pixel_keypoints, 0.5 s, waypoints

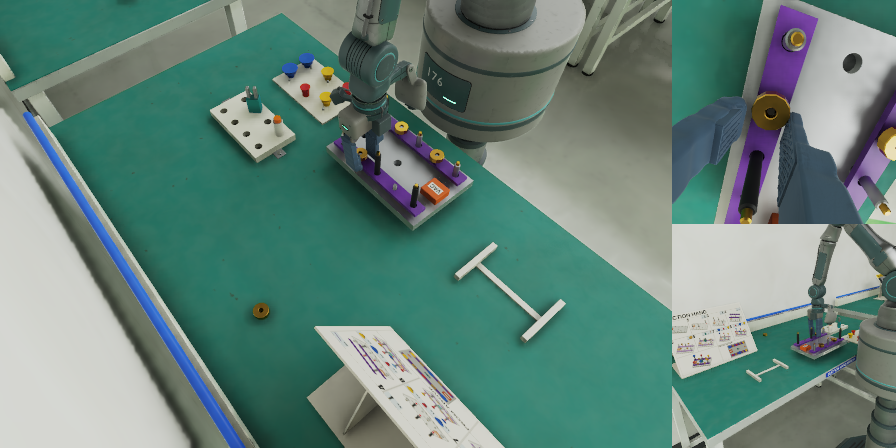R 72 -149 992, 8 51 86, 77 -57 28, 33. Base. Camera 1652, -3 -54 -84

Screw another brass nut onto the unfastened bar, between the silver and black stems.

R523321515516392513534373513 B500500500
